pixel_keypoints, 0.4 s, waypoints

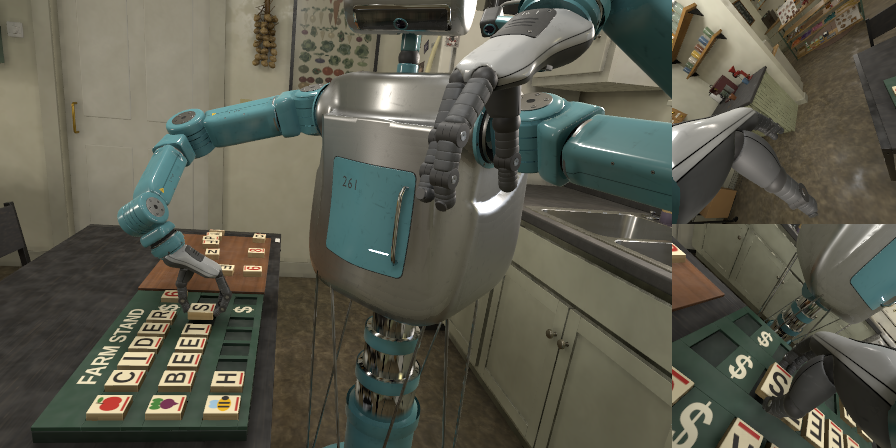R -276 170 884, -8 96 27, 99 5 13, 46, tips 15 16 124, 21 76 125, 4 77 126. L 113 -33 348, -9 96 27, 73 -12 68, 96, tips 15 12 123, 21 -106 124, 4 -106 125. Base. Camera 1234, 9 -96 -27

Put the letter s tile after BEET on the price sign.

R366544502354625503379626501t501509499i499495500m500496499 L667197498671431498598442497 B500500500
